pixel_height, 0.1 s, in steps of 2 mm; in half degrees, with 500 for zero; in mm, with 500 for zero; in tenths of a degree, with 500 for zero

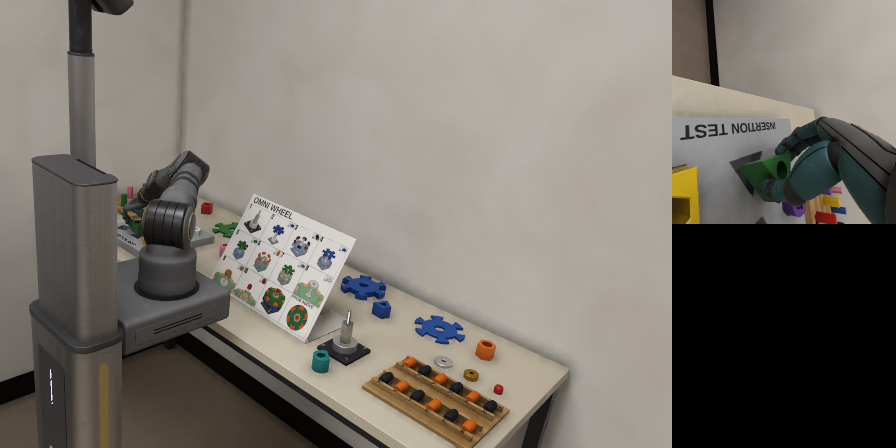R -582 727 1823, 6 93 37, -98 -1 18, 32, tips 13 18 104, 18 61 105, 3 63 105. Base. Camera 1597, 4 33 94, 99 -13 0

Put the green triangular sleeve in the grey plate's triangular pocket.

R135223435483495504485t502520494i499489498m501491497 B500500500
